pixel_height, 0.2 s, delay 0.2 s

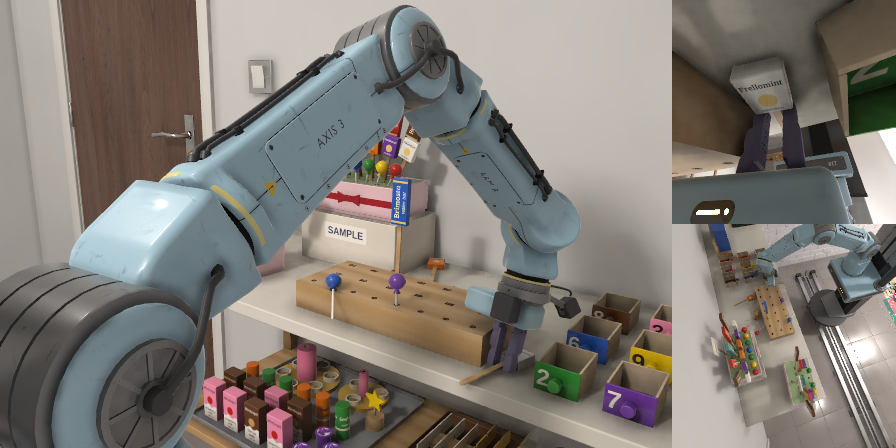R 238 376 721, -19 97 -15, 61 -1 -80, 15. Base. Camera 391, 0 25 97, 100 -1 0

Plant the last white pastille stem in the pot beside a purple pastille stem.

R506360015501500501485 B500500500
